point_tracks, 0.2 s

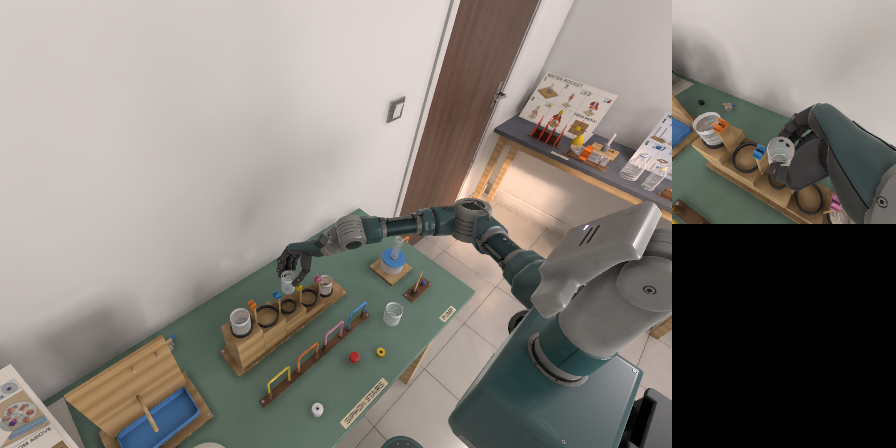R -130 147 968, -40 89 24, -79 -46 39, 31, tips 15 23 124, 21 70 125, 4 69 125, -12 64 122, -28 66 109. Base. Camera 1005, 8 -72 -69
0: (304.2, 238.1, 0.939)
1: (294.7, 281.2, 0.958)
2: (281.0, 271.5, 0.978)
3: (0.015, 0.023, 0.124)
4: (0.021, 0.070, 0.125)
5: (0.004, 0.069, 0.125)
6: (-0.012, 0.064, 0.122)
7: (-0.028, 0.066, 0.109)
base: (0.000, 0.000, 0.000)

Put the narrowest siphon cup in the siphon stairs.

0: (303.8, 248.7, 0.967)
1: (292.5, 289.0, 0.988)
2: (283.0, 282.0, 1.003)
3: (0.016, 0.034, 0.121)
4: (0.021, 0.063, 0.124)
5: (0.004, 0.066, 0.124)
6: (-0.012, 0.065, 0.122)
